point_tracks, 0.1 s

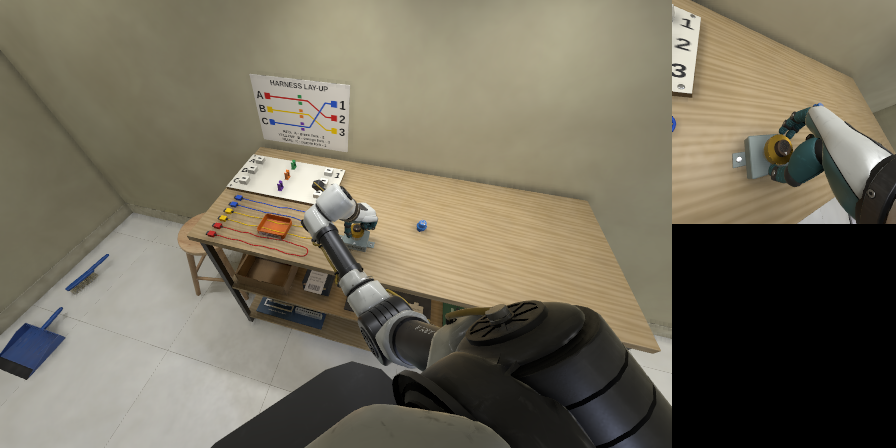R 68 16 847, -2 65 76, 78 -46 42, 51, tips 14 14 124, 23 80 125, 6 80 125, -10 40 66, -21 39 60. Base. Head -31 48. Camera 714, 0 -66 -75
0: (359.8, 201.1, 0.756)
1: (347.8, 233.5, 0.832)
2: (364.6, 222.9, 0.862)
3: (0.014, 0.014, 0.124)
4: (0.023, 0.080, 0.125)
5: (0.006, 0.080, 0.125)
6: (-0.010, 0.040, 0.066)
7: (-0.021, 0.039, 0.060)
base: (0.000, 0.000, 0.000)
head: (-0.546, 0.845)

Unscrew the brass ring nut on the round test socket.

0: (359.0, 201.1, 0.757)
1: (345.1, 229.7, 0.843)
2: (367.1, 226.8, 0.852)
3: (0.015, 0.014, 0.124)
4: (0.023, 0.079, 0.125)
6: (-0.010, 0.040, 0.065)
head: (-0.544, 0.846)
